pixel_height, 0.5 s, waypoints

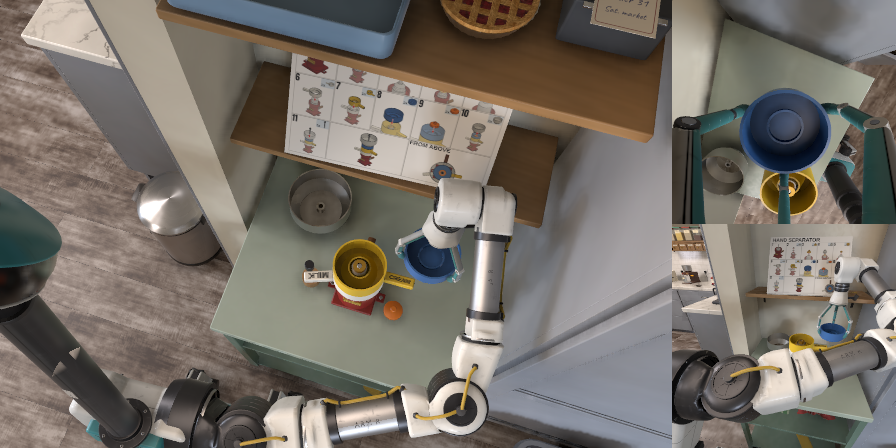R 215 1218 422, 1 100 0, -47 1 -88, 118, tips 0 -63 199, 58 33 199, -57 33 200. Base. Camera 1474, 0 93 38, 100 0 0

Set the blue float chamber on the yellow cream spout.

R376253287500483501485t500523499i468481498m532483498 B500500500
